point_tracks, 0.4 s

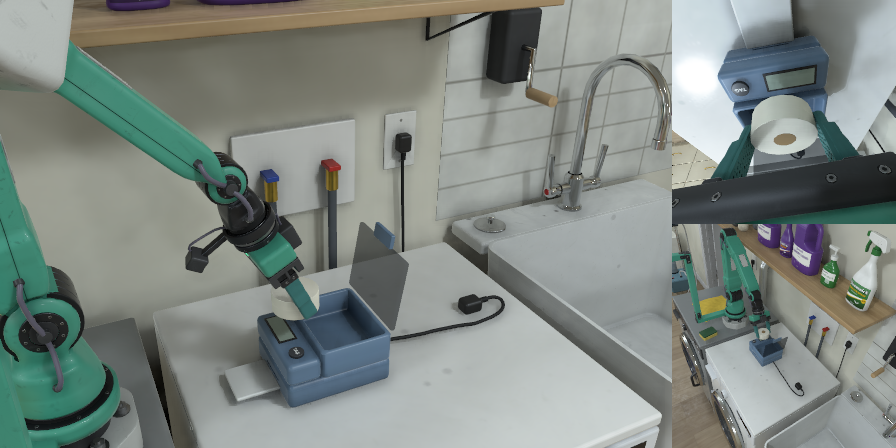R -58 101 919, 38 71 59, -48 -40 78, 66. Camera 1498, -1 -89 -46
0: (256.3, 234.8, 0.848)
1: (308.0, 309.6, 0.885)
2: (281.6, 280.1, 0.952)

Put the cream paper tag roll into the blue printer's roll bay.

0: (266.1, 233.6, 0.853)
1: (315.2, 306.2, 0.894)
2: (291.4, 280.2, 0.954)
